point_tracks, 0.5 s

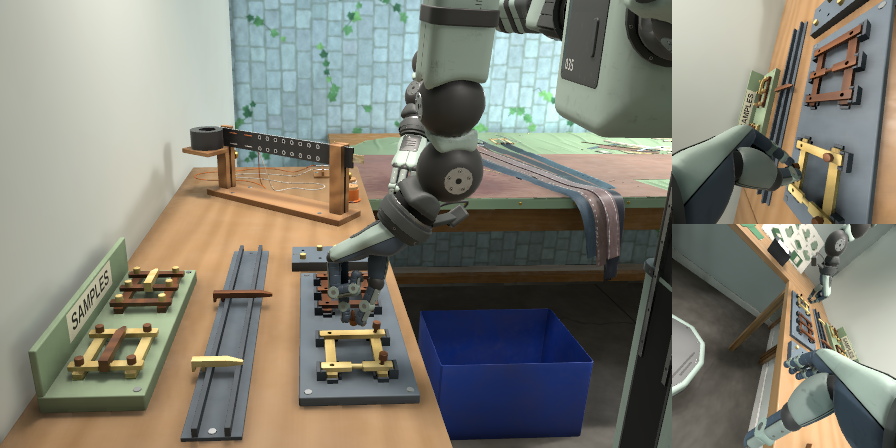R 142 -46 1113, 1 94 34, -38 31 -87, 81, tips 13 -10 103, 18 89 104, 3 90 105, -11 90 102. L 21 105 702, -8 99 9, 93 11 -36, 0, tips 13 -31 106, 13 -49 107, 5 -37 57, -8 -35 51. Base. Camera 399, 1 -94 -34
0: (414.1, 134.3, 1.072)
1: (418.7, 191.2, 1.157)
2: (403.9, 206.3, 1.069)
3: (0.013, -0.010, 0.103)
4: (0.018, 0.089, 0.104)
5: (0.003, 0.090, 0.105)
6: (-0.011, 0.090, 0.102)
10: (362.3, 210.7, 0.692)
11: (361.2, 314.2, 0.698)
12: (345.2, 311.4, 0.706)
13: (0.013, -0.031, 0.106)
14: (0.013, -0.049, 0.107)
15: (0.005, -0.037, 0.057)
16: (-0.008, -0.035, 0.051)
base: (0.000, 0.000, 0.000)

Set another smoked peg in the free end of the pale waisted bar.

0: (414.1, 134.4, 1.072)
1: (418.7, 191.2, 1.156)
2: (403.9, 206.4, 1.069)
10: (346.5, 211.1, 0.679)
11: (359.8, 303.1, 0.725)
12: (345.0, 299.9, 0.734)
13: (0.014, -0.039, 0.103)
14: (0.014, -0.041, 0.104)
